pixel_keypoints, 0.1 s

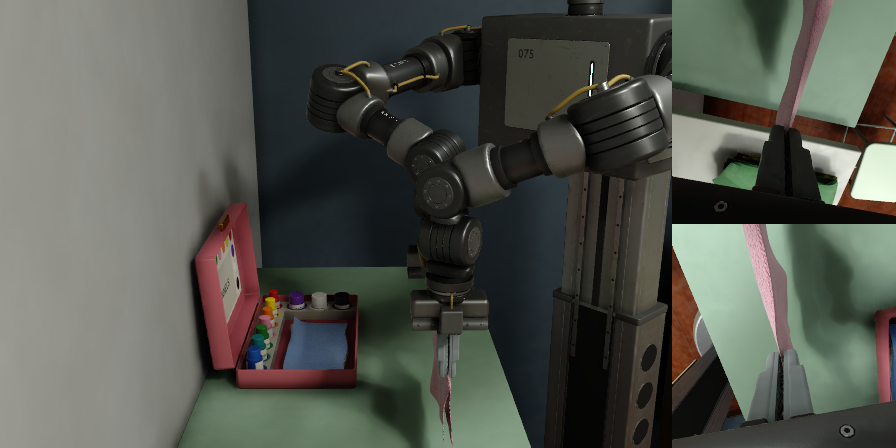R 183 158 1340, 3 96 29, -100 1 5, 2. L 169 219 1141, 2 96 30, 100 -1 -4, 2. Camera 723, -2 -95 -30

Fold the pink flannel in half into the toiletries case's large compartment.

R601534502608629502592629502 L609603502613712502601712502
